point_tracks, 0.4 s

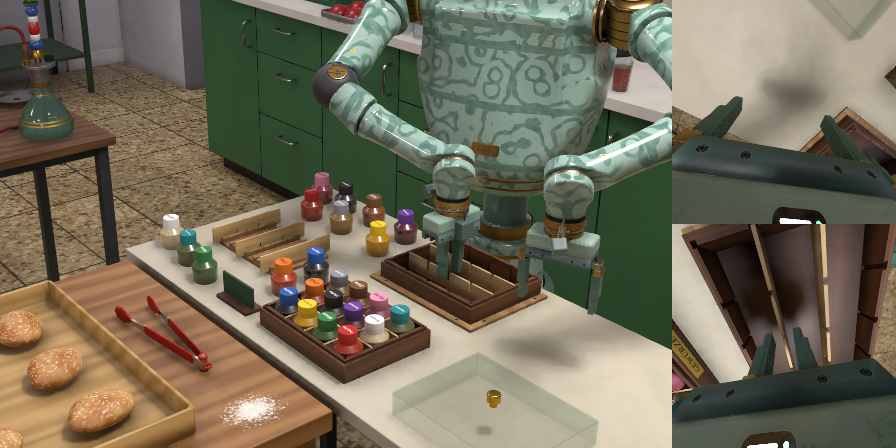R 221 86 1921, 1 91 41, 79 -26 56, 26. L 373 124 1667, 0 91 41, -86 -20 46, 110. Base. Camera 916, 0 -91 -41
0: (451.0, 210.5, 1.872)
1: (439.8, 270.4, 1.908)
2: (456.9, 263.7, 1.934)
10: (562.6, 231.8, 1.617)
11: (519.6, 287.4, 1.696)
12: (594.1, 305.6, 1.637)
base: (0.000, 0.000, 0.000)

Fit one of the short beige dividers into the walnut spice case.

0: (433.8, 179.6, 1.860)
1: (424.7, 241.3, 1.892)
2: (438.5, 233.6, 1.924)
10: (562.6, 231.7, 1.618)
11: (519.5, 287.3, 1.697)
12: (594.1, 305.5, 1.637)
